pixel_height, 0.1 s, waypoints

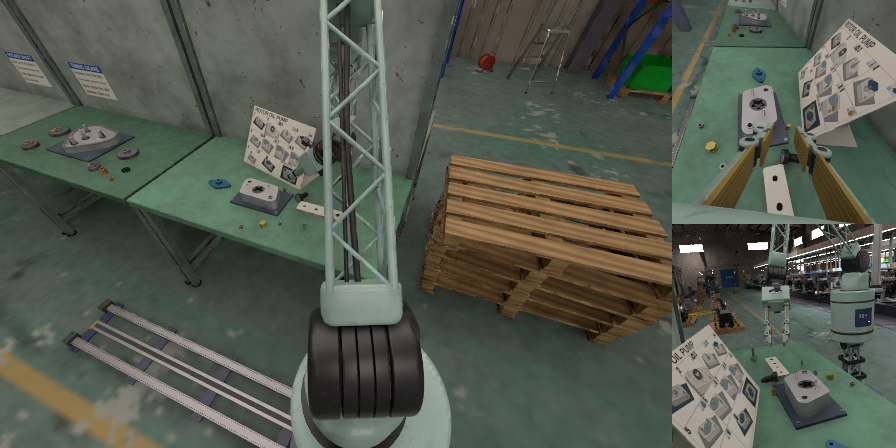R -174 686 961, -55 69 47, 65 -1 76, 41. Base. Camera 859, 0 72 70, 100 0 0

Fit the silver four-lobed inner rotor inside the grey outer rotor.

R313175170499494500495 B500500500
